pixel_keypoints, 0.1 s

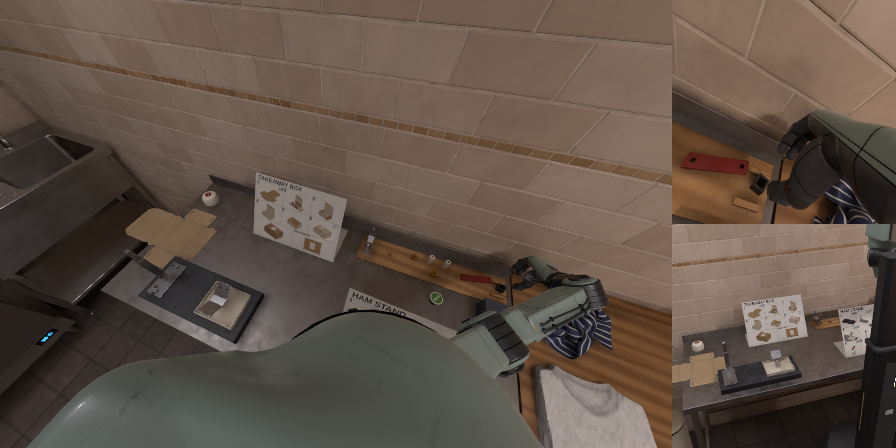R 670 202 829, -4 54 84, 51 -71 48, 46, tips 20 23 149, 30 89 150, 8 89 150, -13 48 80. Base. Head 24 53. Camera 903, 0 -60 -80

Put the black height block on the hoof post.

R700565525673596519675571525t500500500i500501500m500500499r500500500 B500500500
